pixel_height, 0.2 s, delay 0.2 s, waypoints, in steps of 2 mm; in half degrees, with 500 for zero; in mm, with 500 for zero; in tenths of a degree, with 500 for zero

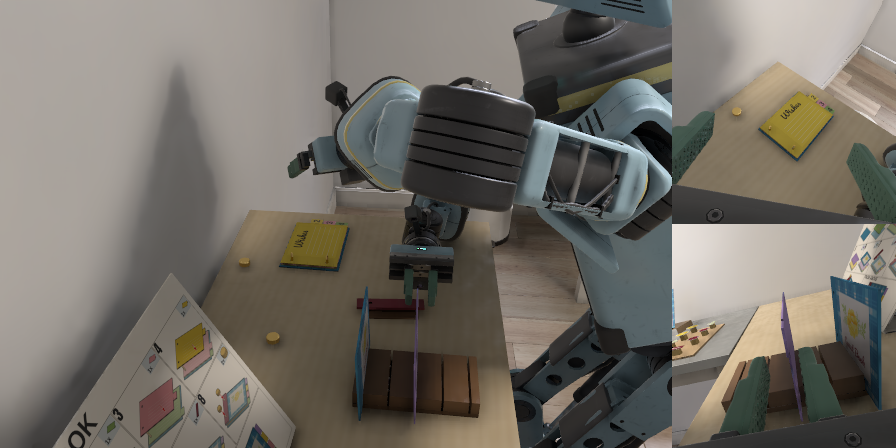R 126 644 830, -13 0 -99, -99 0 13, 26. L -20 451 929, -35 58 73, 92 7 39, 110. Base. Camera 1537, -1 52 86, 100 2 0

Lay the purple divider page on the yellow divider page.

R418312447500500500500 L328165543 B500500500
